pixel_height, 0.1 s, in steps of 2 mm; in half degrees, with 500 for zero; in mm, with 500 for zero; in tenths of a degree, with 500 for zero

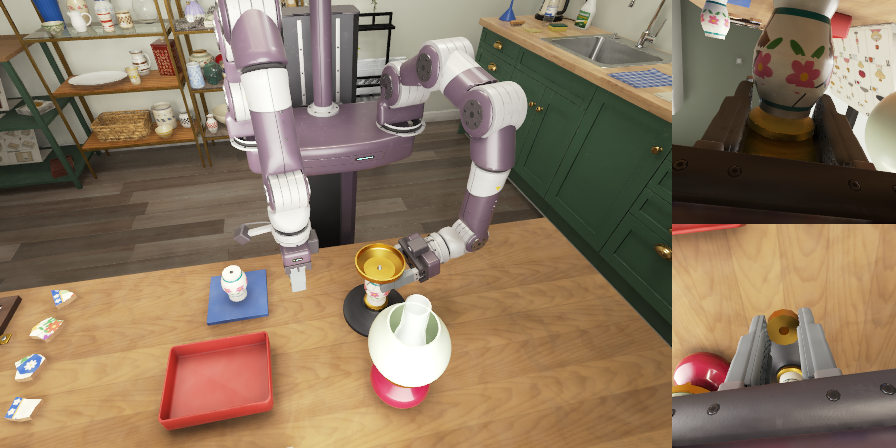R -82 570 469, 0 100 0, -27 0 96, 27. L 89 595 499, -92 21 -34, 35 -1 -94, 55. Base. Camera 1525, 0 67 74, 100 0 0

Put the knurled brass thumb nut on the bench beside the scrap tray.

R298292453500533500492 L378271470500501500496 B500500500
